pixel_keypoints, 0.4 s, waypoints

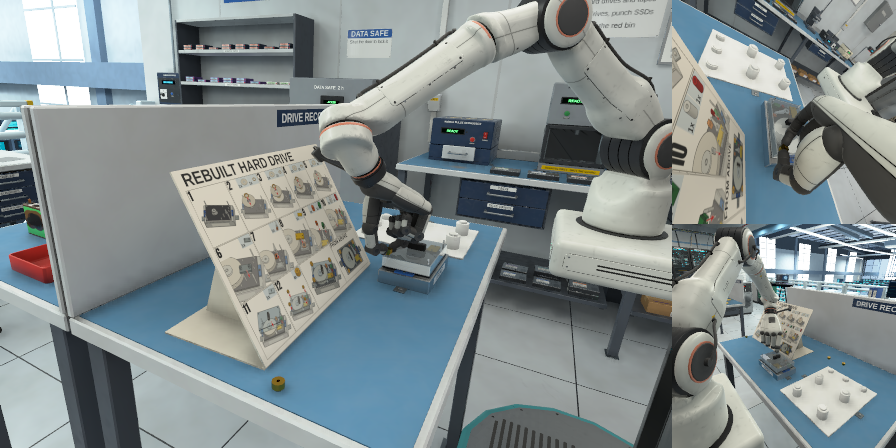R 111 63 839, -2 94 33, 84 -16 52, 1, tips 23 50 154, 26 81 157, 9 64 89, -14 60 80, -31 60 72. Base. Camera 369, 4 -95 -31

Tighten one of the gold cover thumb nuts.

R552460505547543509553544491t503518491i503482489m500500500r499500501l501500500 B500501500
